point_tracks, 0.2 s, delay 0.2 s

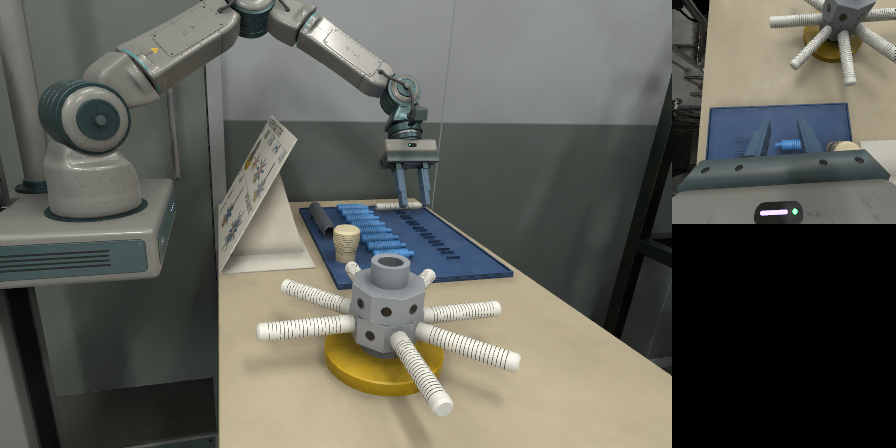R 154 -46 882, 10 98 -19, -96 4 -27, 38. Base. Camera 391, 4 -94 -33
0: (405.5, 142.3, 0.906)
1: (426.6, 199.2, 0.890)
2: (399.9, 200.0, 0.875)
base: (0.000, 0.000, 0.000)

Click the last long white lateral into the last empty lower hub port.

0: (396.7, 139.2, 1.008)
1: (421.5, 188.1, 1.012)
2: (404.1, 191.2, 0.977)
